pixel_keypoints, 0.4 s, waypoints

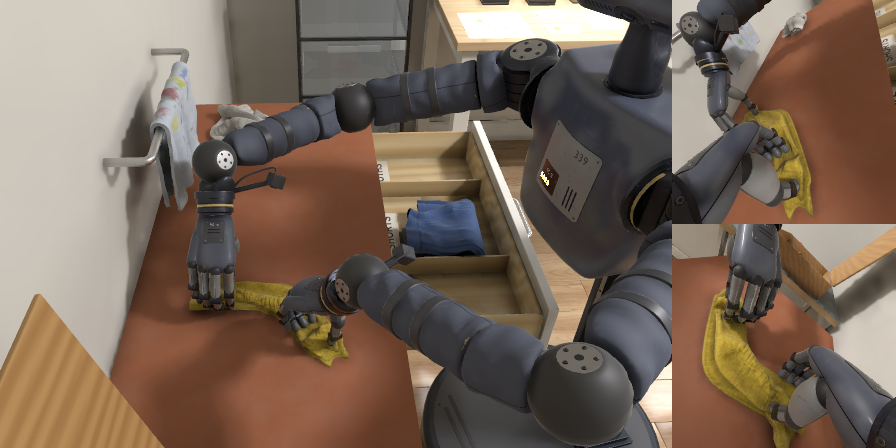R -183 116 1089, -1 80 61, 3 61 -80, 36, tips 15 21 124, 21 72 125, 4 72 125, -12 73 121, -28 75 109. L -26 167 1027, -2 77 64, 67 49 -56, 41, tips 15 -19 124, 21 -74 126, 4 -75 125, -12 -75 121, -28 -77 109. Base. Camera 1550, 0 -77 -63

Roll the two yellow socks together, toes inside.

R385517500394584498390615502t500500500i500500500m500501500r500499500l500500500 L489581492502678491476643494t500500500i500500500m500500500r500500500l500499500
